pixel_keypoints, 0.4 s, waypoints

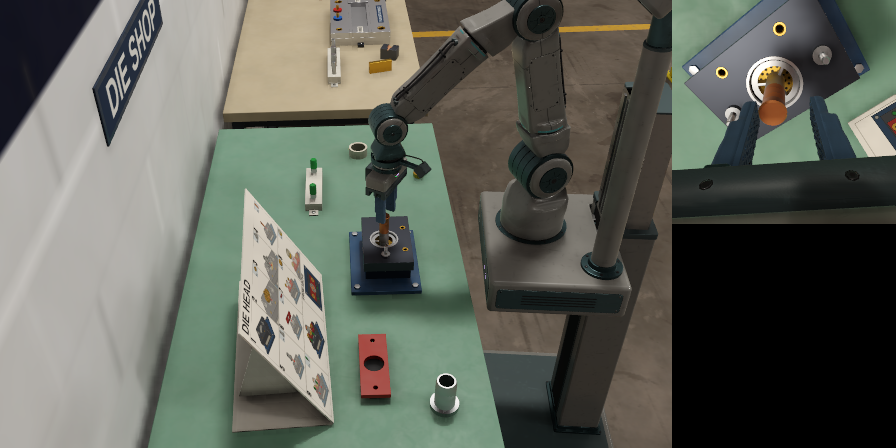R 111 -28 1639, 2 79 62, -49 54 -68, 40. Base. Camera 1155, -3 -79 -62

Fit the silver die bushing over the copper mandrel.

R570467423573525427561549425 B500500500
